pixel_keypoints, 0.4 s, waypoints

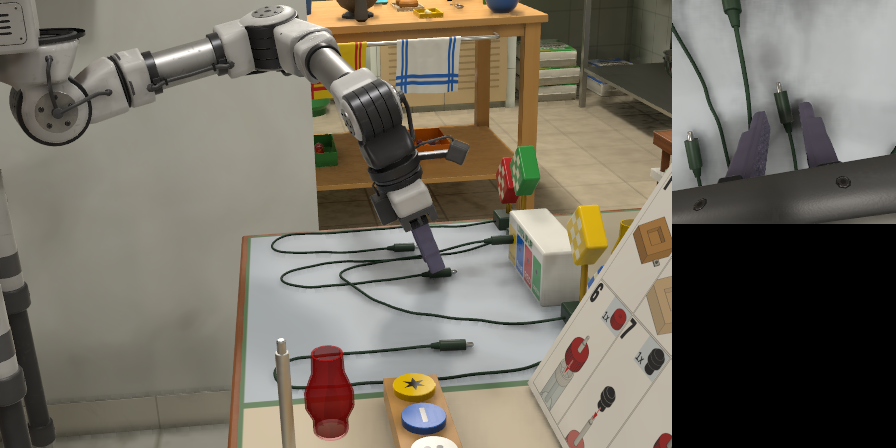R 131 45 1178, 38 85 37, 13 34 -93, 28. Camera 496, -5 -93 -35

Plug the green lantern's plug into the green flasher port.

R567451506596559494599567517
